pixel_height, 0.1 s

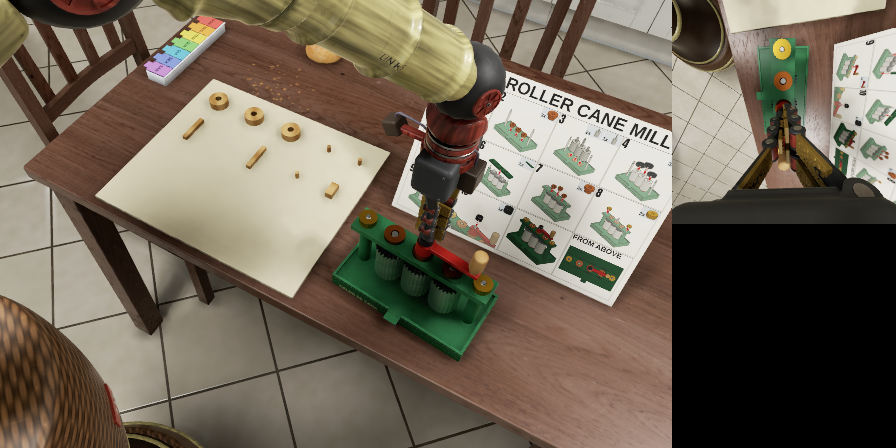R 146 705 488, 0 100 -1, 56 1 83, 0. Camera 898, 1 82 57, 100 -1 0

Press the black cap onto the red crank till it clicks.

R428228193501500500526
